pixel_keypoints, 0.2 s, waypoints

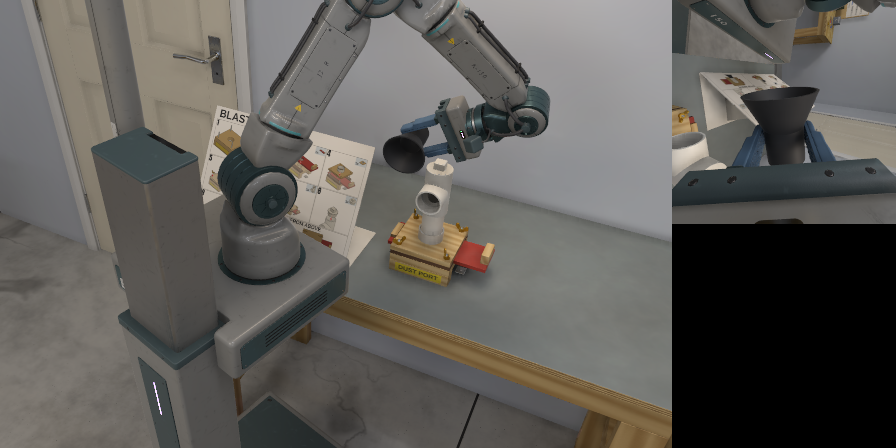R 150 -161 1213, -82 15 55, -44 -77 -45, 47. Base. Camera 944, 2 -80 -59

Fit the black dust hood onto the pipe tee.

R645388494593430491581392499 B500500500
